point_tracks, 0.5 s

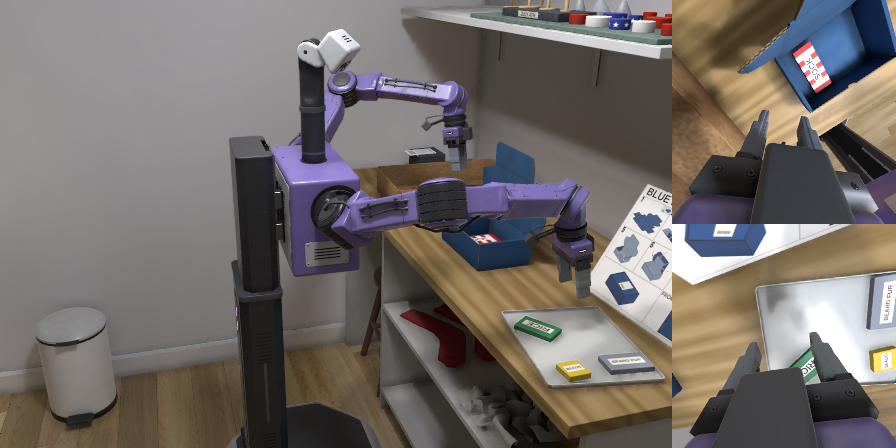R 541 137 1494, 19 90 39, 17 36 -92, 71. L 373 -175 1989, 14 97 22, -50 26 -82, 42. Base. Camera 778, -1 -93 -37
0: (570.2, 236.2, 1.447)
1: (563.3, 274.6, 1.536)
2: (583.4, 292.4, 1.453)
10: (454.4, 125.6, 1.963)
11: (454.8, 167.2, 1.964)
12: (461.9, 163.3, 2.015)
base: (0.000, 0.000, 0.000)

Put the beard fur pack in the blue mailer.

0: (609.8, 267.8, 1.337)
1: (600.9, 307.6, 1.424)
2: (624.0, 328.7, 1.341)
10: (454.4, 125.7, 1.963)
11: (454.8, 167.2, 1.964)
12: (461.9, 163.3, 2.015)
